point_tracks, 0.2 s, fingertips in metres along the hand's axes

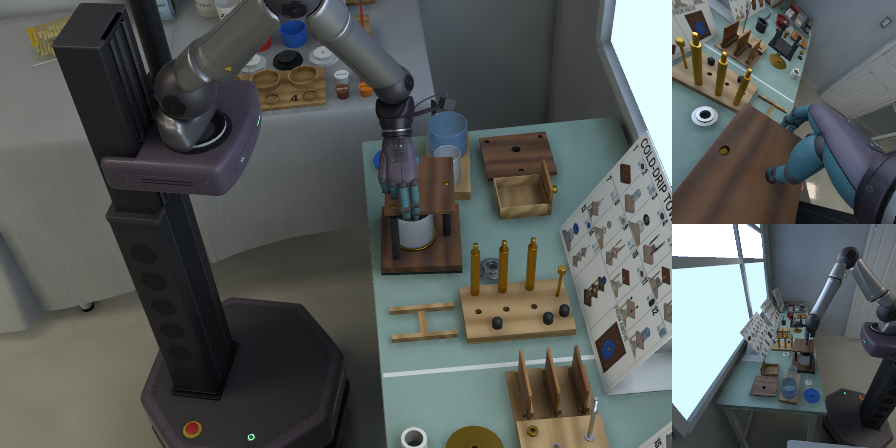R 150 -47 1854, 14 68 72, -4 73 -68, 63, tips 15 6 124, 24 84 125, 6 84 125, -10 43 56, -22 42 51. Base. Camera 1490, -10 -69 -72
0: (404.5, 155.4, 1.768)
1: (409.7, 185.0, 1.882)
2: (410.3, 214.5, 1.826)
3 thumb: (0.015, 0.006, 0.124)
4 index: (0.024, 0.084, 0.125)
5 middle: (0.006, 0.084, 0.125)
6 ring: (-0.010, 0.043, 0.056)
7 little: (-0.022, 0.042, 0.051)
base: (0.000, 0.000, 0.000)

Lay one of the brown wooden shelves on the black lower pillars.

0: (404.7, 161.2, 1.780)
1: (410.2, 192.6, 1.889)
2: (410.9, 216.9, 1.842)
3 thumb: (0.015, 0.020, 0.123)
4 index: (0.023, 0.077, 0.125)
5 middle: (0.006, 0.077, 0.124)
6 ring: (-0.011, 0.043, 0.055)
7 little: (-0.021, 0.041, 0.052)
